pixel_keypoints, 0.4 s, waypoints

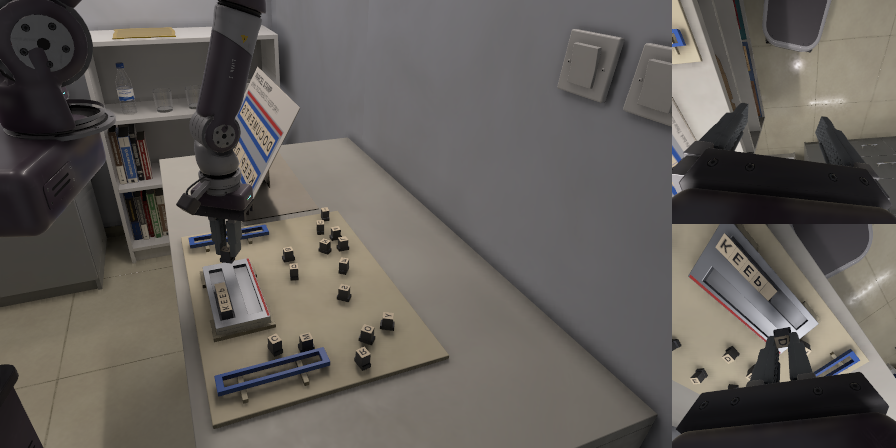R -198 42 853, -2 86 51, -98 -13 17, 17. L -561 -150 917, -2 86 51, -100 3 -8, 94. Base. Camera 1381, 2 -86 -51

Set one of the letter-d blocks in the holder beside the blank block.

R374461465391547476372551459 L199295499188387499248385499 B500500500
